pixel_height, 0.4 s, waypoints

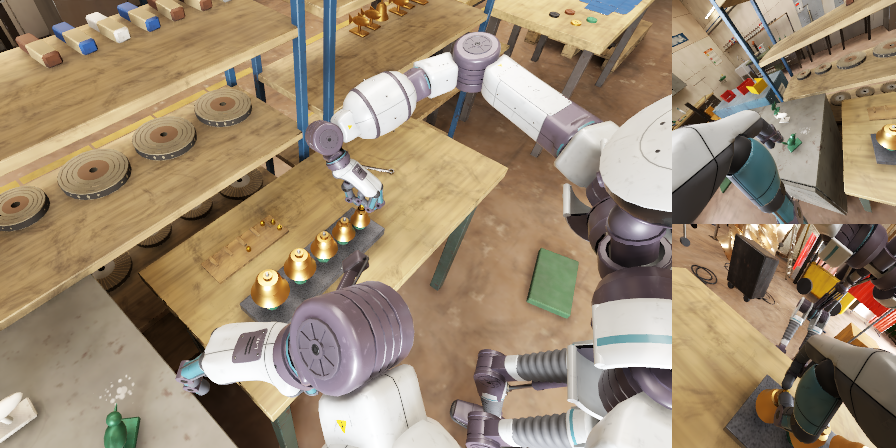R 99 878 787, 0 100 1, 87 0 -50, 0, tips 24 42 133, 27 70 136, 9 56 79. L -90 555 187, 0 100 1, 99 0 -10, 119, tips 21 14 152, 30 -130 154, 6 -130 154. Base. Camera 992, 2 77 64, 100 -3 0

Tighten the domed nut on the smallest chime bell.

R361208111499601500501t501509497i502490495m500500500 L256378437 B500500500
